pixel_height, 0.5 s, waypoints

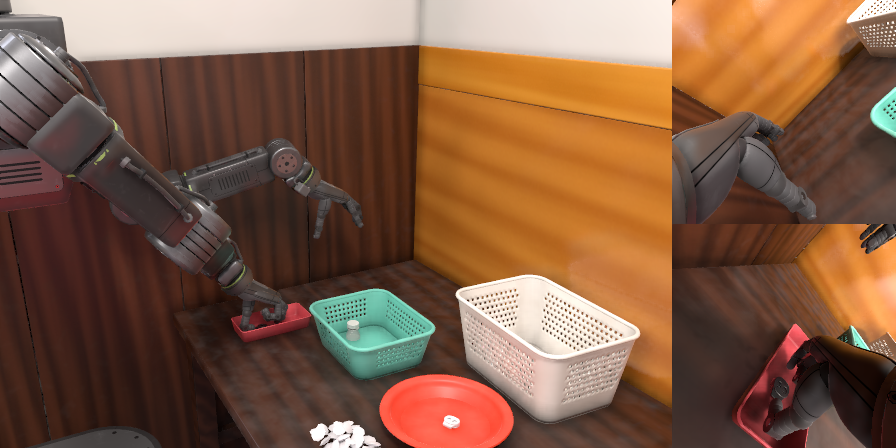R -150 625 1172, 5 99 -9, 87 0 50, 27, tips 13 12 91, 13 66 92, 5 37 62, -9 33 56, -18 33 50. L 0 460 1307, 10 99 7, -91 12 -40, 81, tips 13 10 103, 18 -89 104, 3 -90 105, -11 -90 102, -24 -88 86. Camera 631, 0 33 95, 100 1 0

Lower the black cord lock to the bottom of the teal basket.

R261330003500500500490t500505500i501490500m500500500r500500500l500500500 L337227171500500500500i500500500m500500500l500500500
